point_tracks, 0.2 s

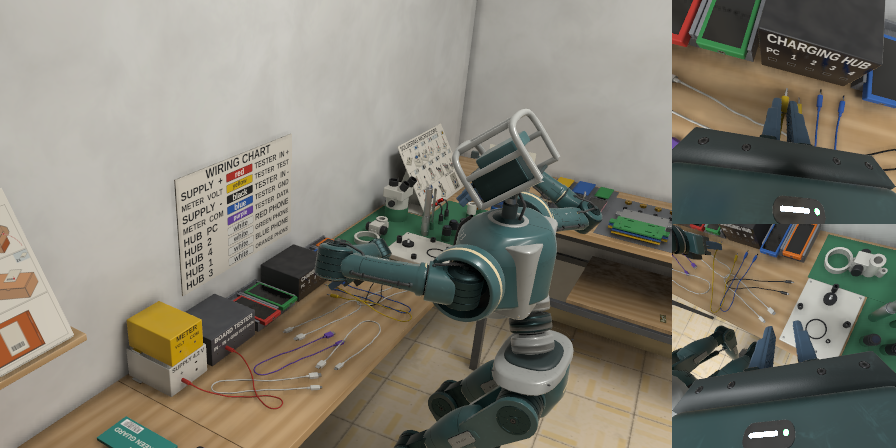R 414 -77 2150, -70 67 26, -7 -42 90, 26. L -5 184 1995, -61 51 61, 51 -34 79, 10. Base. Camera 1087, 4 -90 -43
0: (488.8, 174.3, 2.119)
1: (462.8, 202.2, 2.129)
2: (459.4, 196.8, 2.171)
10: (358.1, 265.0, 1.922)
11: (335.8, 281.5, 2.007)
12: (330.8, 285.6, 1.983)
base: (0.000, 0.000, 0.000)

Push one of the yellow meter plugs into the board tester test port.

0: (488.8, 174.3, 2.119)
1: (462.8, 202.2, 2.129)
2: (459.4, 196.7, 2.171)
10: (363.9, 254.9, 1.903)
11: (342.0, 271.4, 1.990)
12: (338.1, 273.9, 1.975)
